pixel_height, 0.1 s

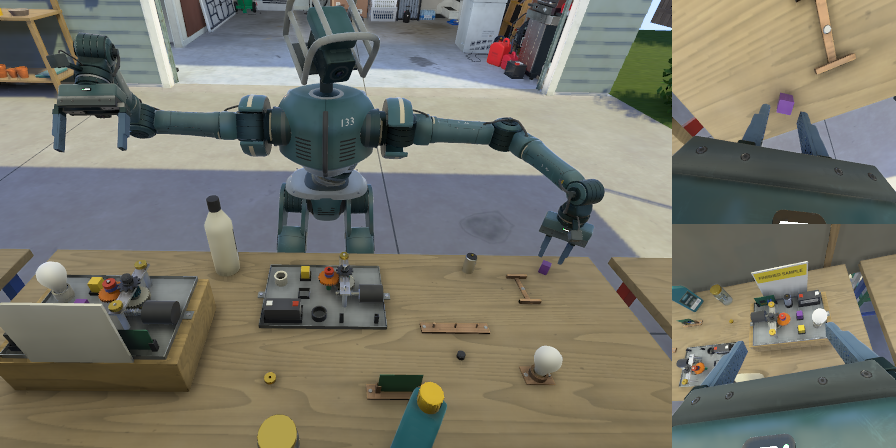R -489 335 683, 7 69 -72, -100 0 -9, 110. L 614 681 751, -1 100 -1, -81 0 58, 39. Base. Camera 743, 1 61 79, 100 -2 0

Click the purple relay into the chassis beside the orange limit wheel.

L547260040500500500500 B500500500
